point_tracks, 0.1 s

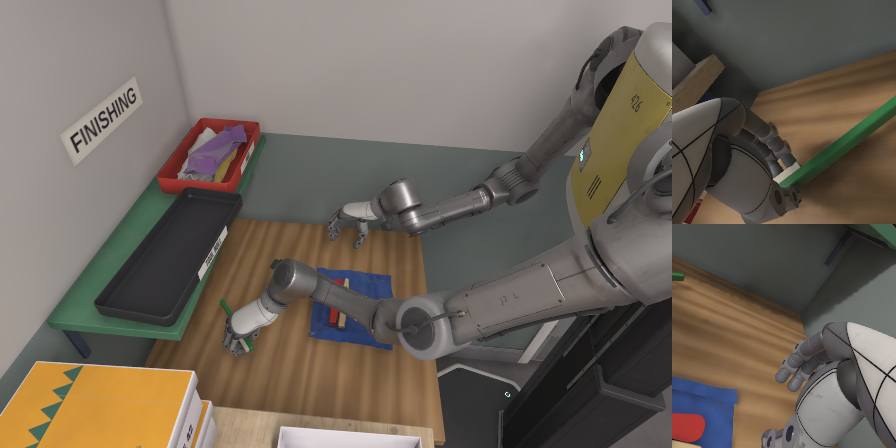R 27 46 1106, -19 75 64, -89 -40 20, 49, tips 13 18 134, 25 84 135, 6 84 135, -12 85 132. L -224 284 946, -14 73 67, 87 -23 44, 17, tips 16 -36 133, 25 -70 135, 6 -68 135, -12 -66 131. Base. Camera 885, 4 -75 -66
0: (353.7, 206.8, 1.030)
1: (355.2, 244.0, 1.099)
2: (333.6, 234.1, 1.113)
3: (0.013, 0.018, 0.134)
4: (0.025, 0.084, 0.135)
5: (0.006, 0.084, 0.135)
6: (-0.012, 0.085, 0.132)
10: (243.5, 310.0, 0.867)
11: (251.4, 335.7, 0.954)
12: (236.9, 341.0, 0.938)
13: (0.016, -0.036, 0.133)
14: (0.025, -0.070, 0.135)
15: (0.006, -0.068, 0.135)
16: (-0.012, -0.066, 0.131)
base: (0.000, 0.000, 0.000)

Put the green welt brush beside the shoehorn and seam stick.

0: (354.2, 206.3, 1.031)
1: (355.5, 243.6, 1.100)
2: (333.9, 233.5, 1.114)
5: (0.006, 0.083, 0.135)
10: (246.5, 308.6, 0.865)
11: (251.1, 335.2, 0.951)
12: (242.5, 338.2, 0.941)
13: (0.016, -0.050, 0.129)
14: (0.024, -0.059, 0.132)
15: (0.006, -0.065, 0.134)
16: (-0.012, -0.065, 0.130)
